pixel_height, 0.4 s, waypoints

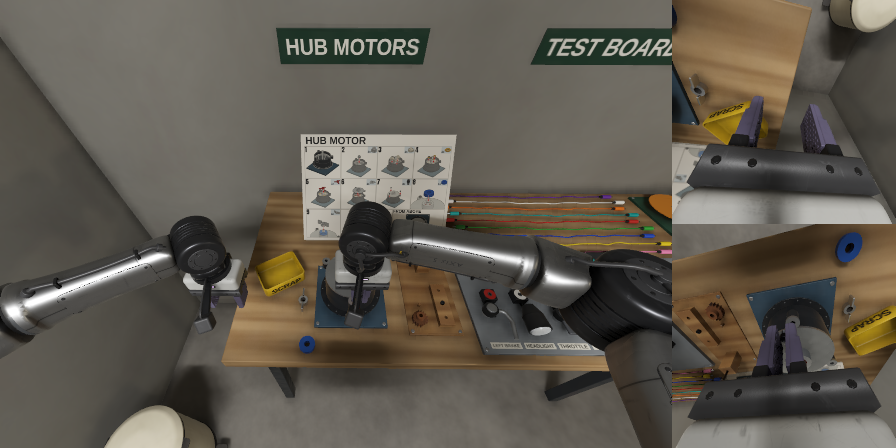R 47 473 271, 0 100 -1, -100 0 1, 8. L -228 511 280, 0 100 0, -100 0 1, 48. Base. Head 0 46. Camera 610, 0 72 70, 100 0 0

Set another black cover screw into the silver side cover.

R352293127501500500492 L228296100500500500501 B500500500 E501500
